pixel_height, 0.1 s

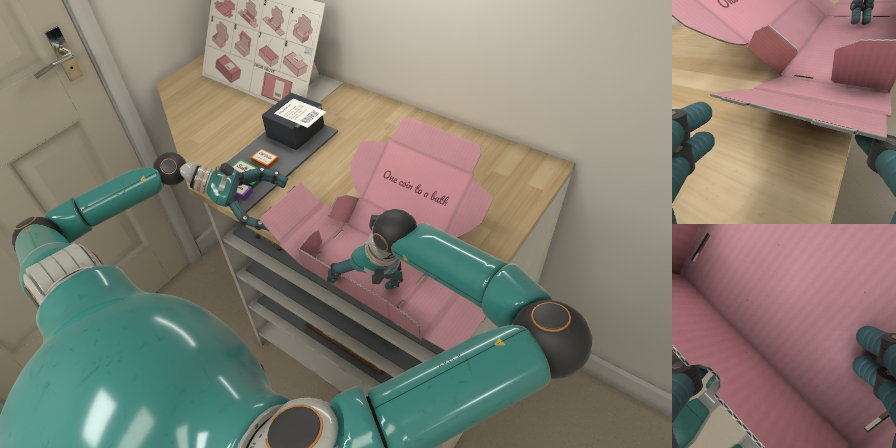R -33 875 647, -28 92 29, 96 26 10, 100, tips 0 -59 146, 12 58 147, -12 58 146. L -222 848 850, 90 41 -13, -24 22 -95, 101, tips 0 60 145, 12 -58 146, -12 -58 146. Base. Camera 913, -7 74 67, 100 10 0

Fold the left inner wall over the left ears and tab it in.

R361281028499500503504t500500500i500501500m500510499 L283199072484511505499t500499500i500499500m500500500 B500500500
